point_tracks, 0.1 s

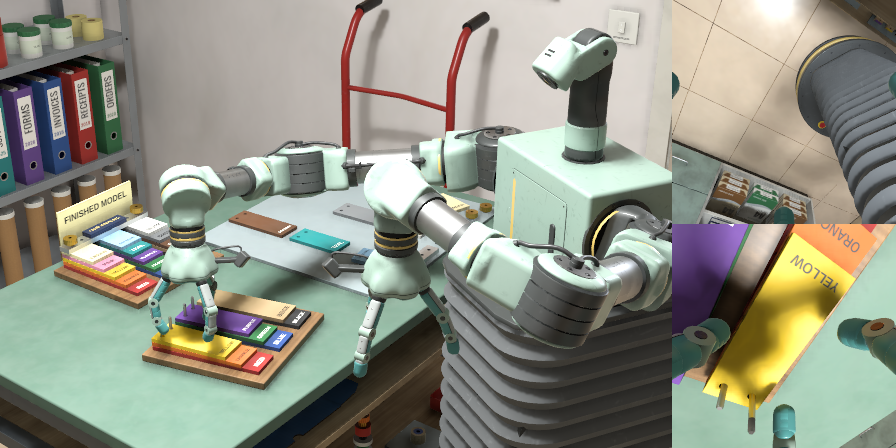R -246 173 1803, 1 95 31, -39 29 -87, 82, tips 0 -49 147, 42 24 147, -42 25 147. L 84 168 1490, 1 90 43, -38 -39 84, 142, tips 0 82 147, 71 -41 147, -71 -41 147. Base. Camera 1840, -1 -90 -43
0: (188.1, 258.1, 1.766)
1: (206.8, 312.6, 1.848)
2: (176.8, 334.9, 1.759)
3: (0.000, -0.049, 0.147)
4: (0.042, 0.024, 0.147)
5: (-0.042, 0.025, 0.147)
10: (394.8, 266.3, 1.438)
11: (370.9, 314.4, 1.558)
12: (419.3, 369.9, 1.422)
13: (0.000, 0.082, 0.147)
14: (0.071, -0.041, 0.147)
15: (-0.071, -0.041, 0.147)
base: (0.000, 0.000, 0.000)

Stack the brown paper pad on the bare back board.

0: (189.7, 232.1, 1.767)
1: (208.5, 287.6, 1.849)
2: (178.3, 308.8, 1.760)
10: (395.0, 266.2, 1.438)
11: (371.2, 314.3, 1.558)
12: (419.5, 369.8, 1.422)
